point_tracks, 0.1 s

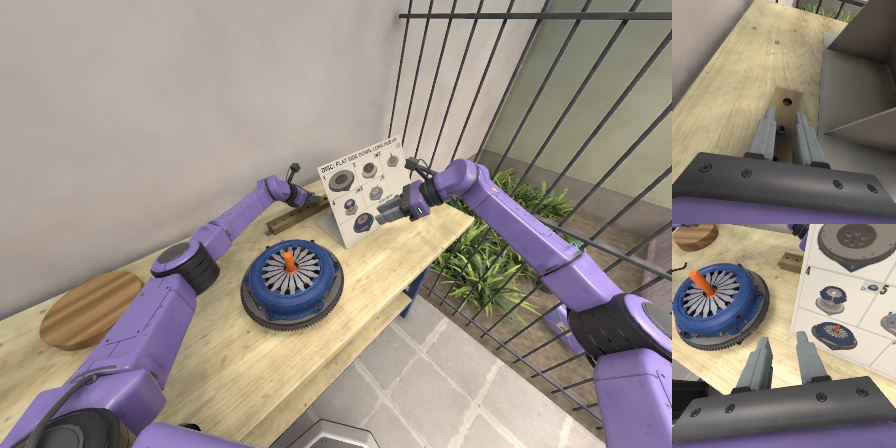R 126 -27 614, -74 34 57, 24 -66 71, 32. L -84 -104 869, 57 2 82, 72 47 -51, 23. Base. Camera 1426, 0 -73 -68
0: (423.5, 195.0, 0.545)
1: (380.1, 219.4, 0.595)
2: (381.9, 207.3, 0.632)
10: (290.7, 192.2, 0.771)
11: (317.1, 198.6, 0.858)
12: (309.6, 194.0, 0.880)
base: (0.000, 0.000, 0.000)

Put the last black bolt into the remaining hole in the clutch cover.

0: (423.6, 195.1, 0.545)
1: (380.2, 219.5, 0.595)
2: (382.0, 207.4, 0.632)
10: (291.1, 194.7, 0.778)
11: (317.3, 200.7, 0.865)
12: (309.8, 196.1, 0.887)
